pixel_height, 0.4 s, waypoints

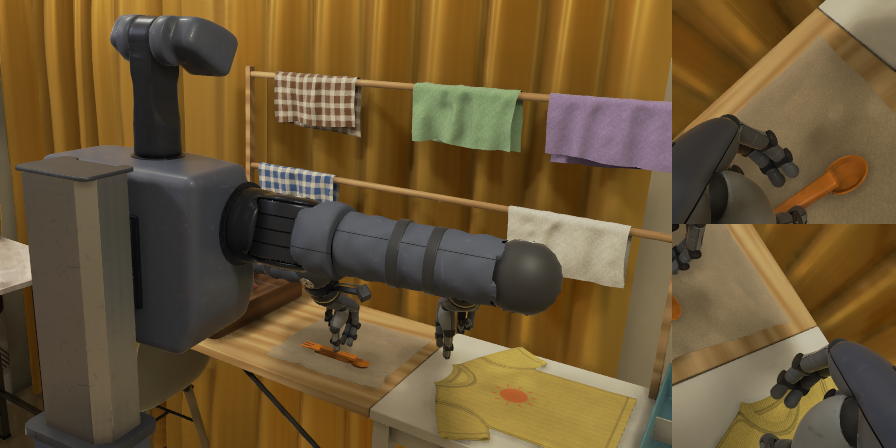R 234 579 1165, 0 100 0, 4 0 100, 30, tips 15 24 124, 24 69 125, 6 69 125, -10 40 66, -21 39 60. L 35 638 1285, -4 100 2, -53 0 -85, 23, tips 15 -27 124, 24 -66 125, 7 -66 125, -10 -40 66, -21 -40 59. Base. Camera 680, 1 28 96, 100 -4 0

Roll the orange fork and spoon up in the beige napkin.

R440346098500503500501t500500500i500500500m500501500r500500499l500500500 L340334061500500499503t500503500i499497500m500497500r500500500l500500500 B500500500
